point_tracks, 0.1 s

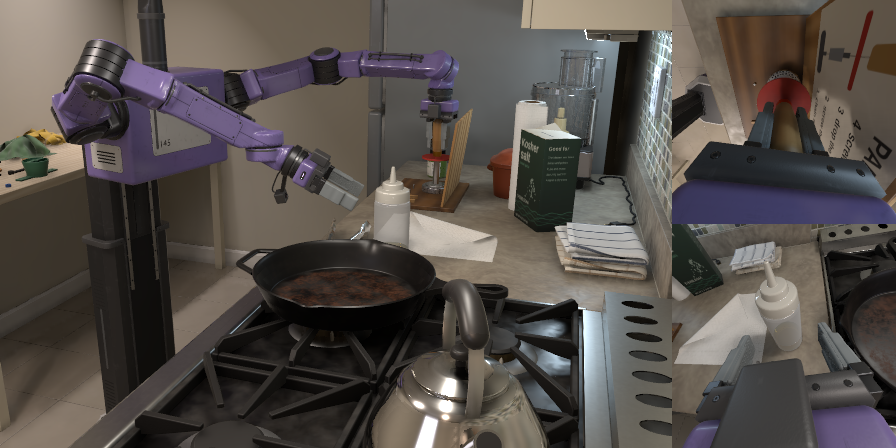R 36 -59 1391, 87 49 2, -15 32 -94, 92. L 285 -224 1897, 0 95 31, 86 15 -48, 30. Base. Camera 1428, 0 -95 -31
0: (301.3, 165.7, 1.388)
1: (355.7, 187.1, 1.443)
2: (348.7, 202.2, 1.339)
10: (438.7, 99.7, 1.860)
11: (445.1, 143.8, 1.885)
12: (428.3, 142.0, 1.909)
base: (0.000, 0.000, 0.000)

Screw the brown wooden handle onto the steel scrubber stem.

0: (301.8, 165.7, 1.389)
1: (356.1, 187.2, 1.444)
2: (349.2, 202.2, 1.339)
10: (439.1, 100.8, 1.862)
11: (438.8, 144.6, 1.890)
12: (434.9, 143.3, 1.908)
